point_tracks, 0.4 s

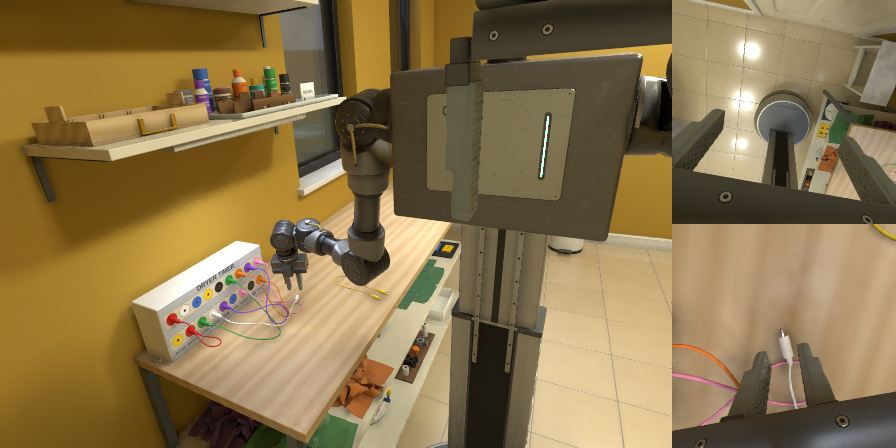R -137 206 1281, 11 83 55, 99 -3 -14, 27. L 127 -9 193, 8 92 37, -85 -13 51, 110. Base. Camera 717, -8 -92 -38
0: (287.5, 256.7, 1.214)
1: (287.0, 284.7, 1.284)
2: (300.8, 284.5, 1.277)
10: (637.9, -86.3, 0.148)
11: (456.6, 194.1, 0.226)
12: (772.2, 222.5, 0.160)
base: (0.000, 0.000, 0.000)

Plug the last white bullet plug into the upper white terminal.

0: (287.6, 258.0, 1.215)
1: (287.0, 285.9, 1.285)
2: (300.8, 285.8, 1.278)
10: (637.5, -85.8, 0.148)
11: (456.2, 194.7, 0.226)
12: (772.0, 223.4, 0.160)
